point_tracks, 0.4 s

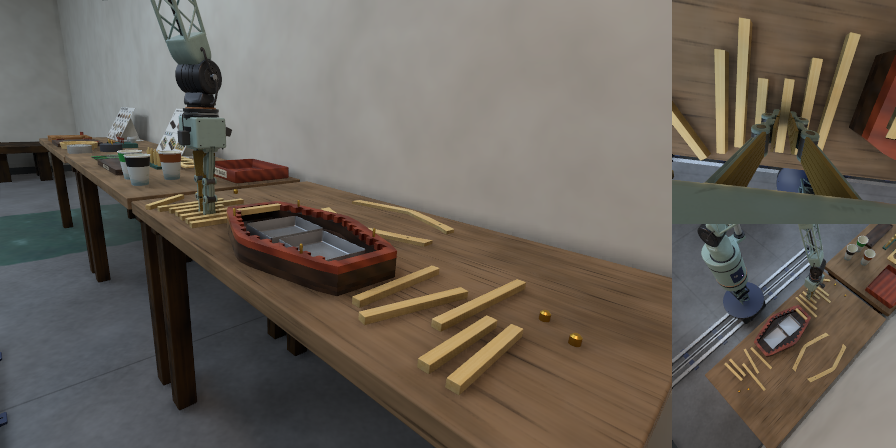R -364 -53 1087, -4 96 29, 66 24 -71, 17. Camera 307, 4 -96 -29
0: (203.3, 161.5, 1.053)
1: (203.1, 203.0, 1.100)
2: (208.7, 205.6, 1.074)

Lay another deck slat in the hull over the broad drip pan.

0: (204.8, 148.8, 1.039)
1: (206.0, 191.9, 1.080)
2: (209.0, 193.2, 1.066)
